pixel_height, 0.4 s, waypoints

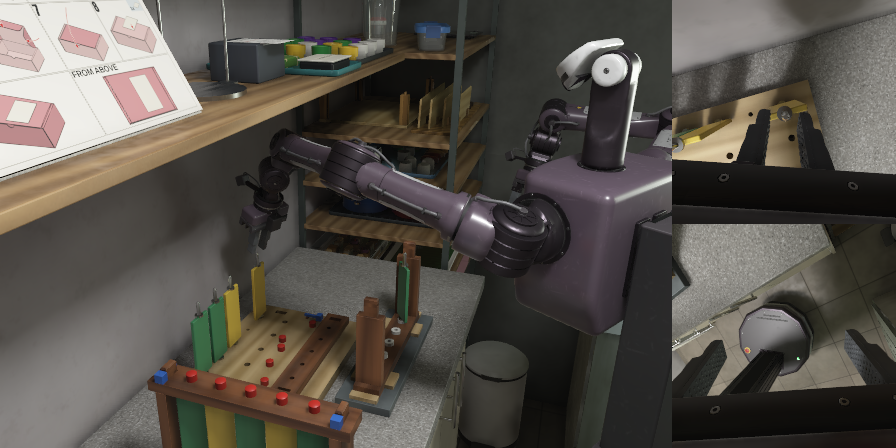R 503 596 1570, -26 96 -14, 68 29 68, 110. L -193 603 1374, -25 94 22, 66 0 75, 25. Base. Camera 828, 0 37 93, 100 0 0

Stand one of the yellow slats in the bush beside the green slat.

R519214232 L255256192500500500500 B500500500
